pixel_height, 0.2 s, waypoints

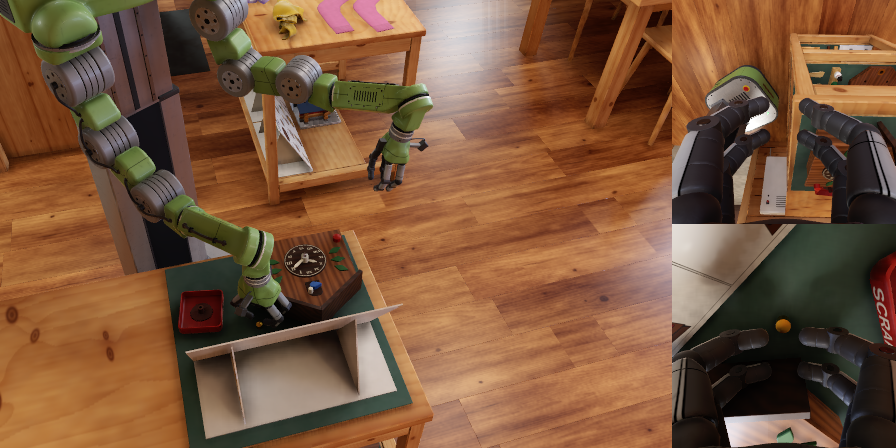R -138 1245 896, 2 100 4, -92 0 40, 25, tips 18 -20 131, 18 21 131, -18 20 131, -18 -20 130. L 151 1133 1255, -24 97 -6, 28 1 -96, 27, tips 18 21 146, 18 -22 146, -18 -22 146, -18 22 146. Base. Camera 1277, 2 72 69, 100 -3 0

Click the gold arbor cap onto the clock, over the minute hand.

R261318018500500500499i500500500m500500499r500500500 L380180143500500500499t500500499i500501500m500500500r500499500 B500500500
